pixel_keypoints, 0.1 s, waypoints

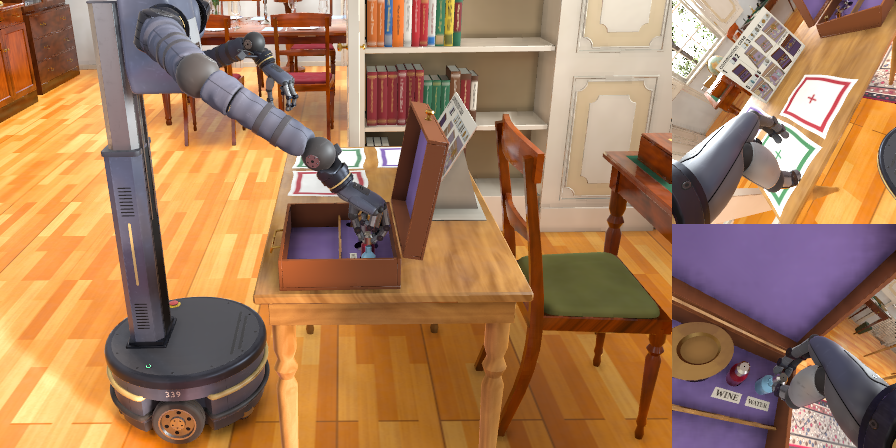R 73 26 1566, 3 90 42, 99 4 -16, 11, tips 16 31 124, 25 56 126, 6 59 125, -10 42 56, -22 42 51. L -185 -394 2329, 1 92 39, -87 -18 46, 52, tips 15 -13 125, 23 -81 126, 6 -80 125, -10 -40 66, -22 -39 59. Base. Camera 742, -2 -92 -39

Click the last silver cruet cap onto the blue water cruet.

R531445501527518500537518502t503522492i496489495m499489496r500499501l500500500 L442268500435320500453324500t500501500i501500500m500500500r500500500l500500500 B500500500
